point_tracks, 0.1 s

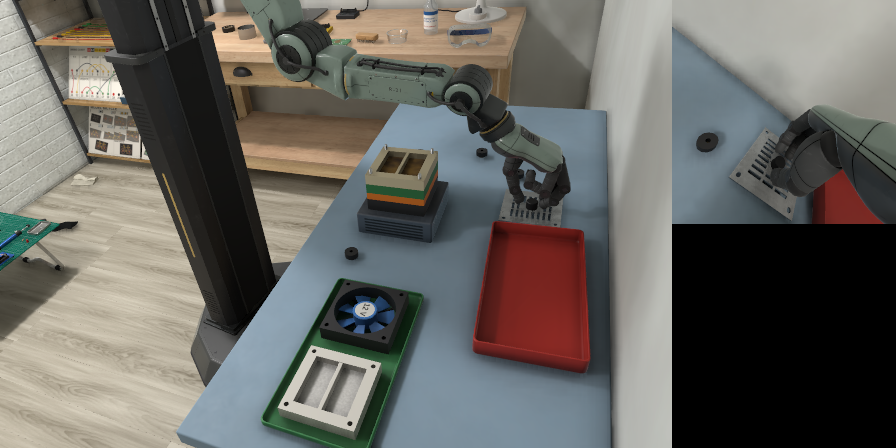R 386 -55 991, 15 79 60, 94 9 -34, 26, tips 19 34 148, 31 78 150, 7 79 150, -13 51 70. Camera 623, -12 -79 -60
0: (536.7, 141.3, 0.920)
1: (518.6, 194.4, 0.999)
2: (543.6, 195.9, 0.984)
3: (0.019, 0.034, 0.148)
4: (0.031, 0.078, 0.150)
5: (0.007, 0.079, 0.150)
6: (-0.013, 0.051, 0.070)

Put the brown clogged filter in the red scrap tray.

0: (537.2, 128.6, 0.904)
1: (516.6, 183.4, 0.985)
2: (546.3, 185.1, 0.967)
3: (0.019, 0.030, 0.148)
4: (0.031, 0.082, 0.150)
5: (0.008, 0.082, 0.150)
6: (-0.013, 0.050, 0.077)
